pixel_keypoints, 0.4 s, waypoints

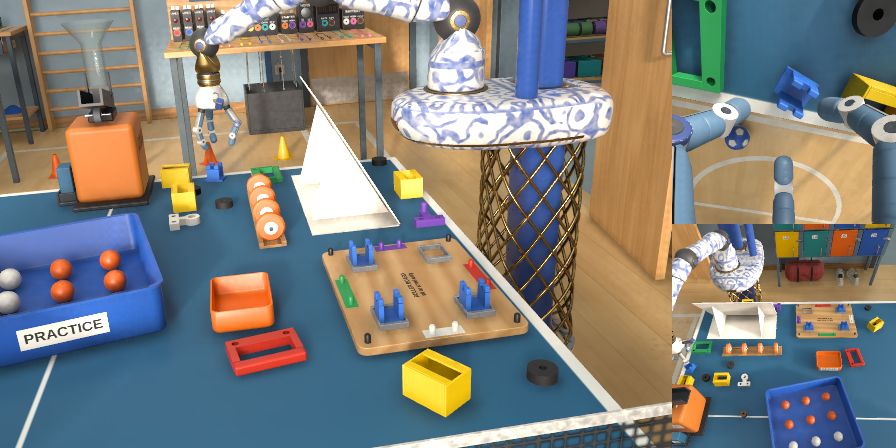R -315 -220 1823, 6 92 38, -99 1 14, 61, tips 0 -39 147, 33 19 147, -34 19 147. Base. Camera 566, -5 -93 -37

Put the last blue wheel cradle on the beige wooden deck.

R377350510398415509366415510t500499500i501500500m500500500 B500500500
